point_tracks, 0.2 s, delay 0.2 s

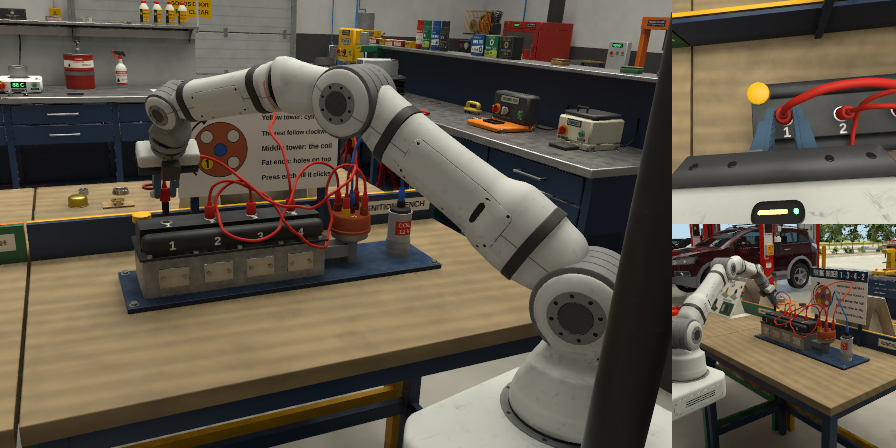R -343 -67 1211, -26 62 74, 91 -9 40, 20. Base. Camera 559, 4 -95 -32
0: (167.4, 147.0, 1.123)
1: (153.9, 190.5, 1.203)
2: (174.0, 189.1, 1.219)
base: (0.000, 0.000, 0.000)

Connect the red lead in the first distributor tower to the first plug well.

0: (167.7, 154.7, 1.128)
1: (159.2, 196.5, 1.214)
2: (169.4, 195.7, 1.222)
